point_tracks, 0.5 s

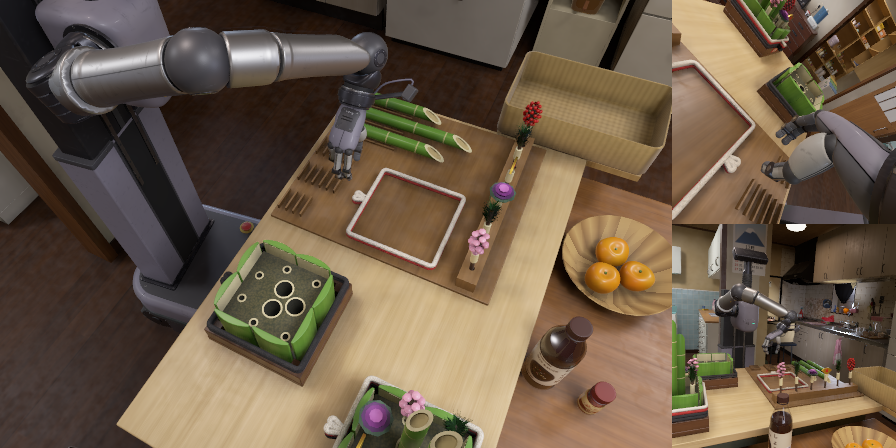R 28 -110 946, 5 56 82, -46 75 -48, 36, tips 12 15 104, 20 63 105, 5 63 105, -8 34 55. Base. Camera 851, -4 -56 -83
0: (348.3, 116.9, 0.847)
1: (356.7, 154.0, 0.960)
2: (343.5, 174.6, 0.933)
3: (0.012, 0.015, 0.104)
4: (0.020, 0.063, 0.105)
5: (0.005, 0.063, 0.105)
6: (-0.008, 0.034, 0.055)
base: (0.000, 0.000, 0.000)

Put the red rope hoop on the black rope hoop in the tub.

0: (355.9, 144.0, 0.913)
1: (362.8, 175.5, 1.026)
2: (350.7, 195.4, 0.999)
5: (0.005, 0.064, 0.105)
6: (-0.008, 0.034, 0.056)
